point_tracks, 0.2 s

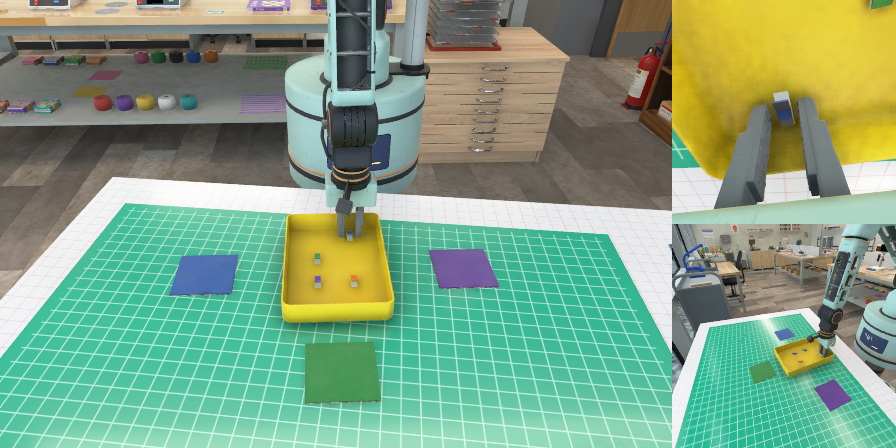R 26 26 960, 0 81 58, -100 2 -3, 20. Camera 581, 0 -81 -58
0: (349.8, 181.5, 0.890)
1: (359.4, 236.7, 0.960)
2: (338.0, 237.1, 0.959)

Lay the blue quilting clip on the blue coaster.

0: (349.9, 181.4, 0.891)
1: (354.1, 236.7, 0.961)
2: (343.4, 236.9, 0.960)
